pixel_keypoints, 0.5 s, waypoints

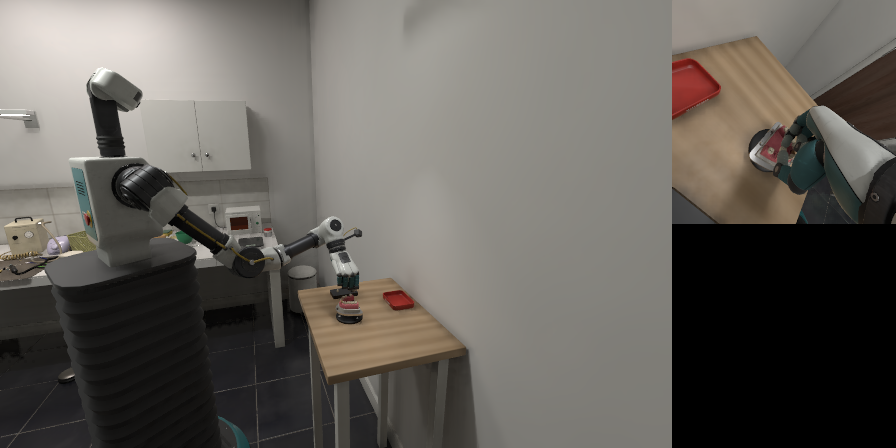R 44 229 1079, -2 95 31, 48 28 -83, 0, tips 18 34 106, 19 54 108, 6 44 67, -10 42 60, -21 40 54. Base. Camera 1441, -2 -97 -25

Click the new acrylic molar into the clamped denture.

R512559504t500500500i501496498m500500500r500500500l500500500 B500500500
